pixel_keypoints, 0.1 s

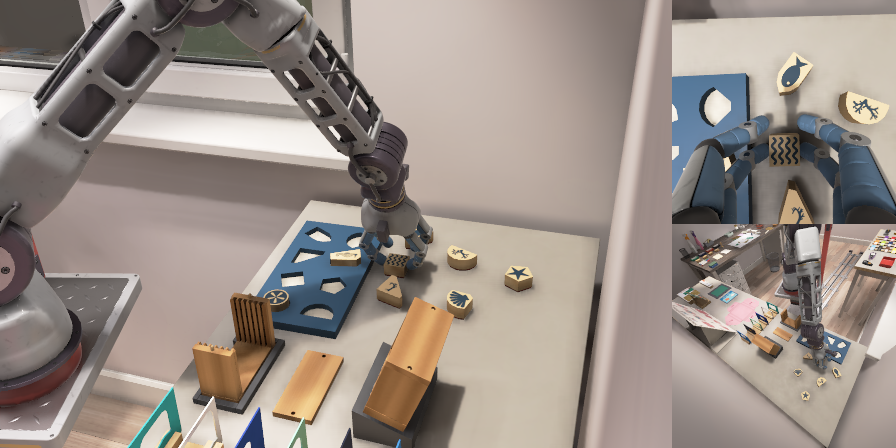R 108 48 1331, 19 59 79, 94 13 -32, 30, tips 18 -24 146, 18 23 146, -18 25 147, -18 -25 147. Base. Camera 785, -6 -85 -53

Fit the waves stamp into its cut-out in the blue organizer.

R552477500548537499575542500t500501500i500497499m500494498r500506498 B500500500
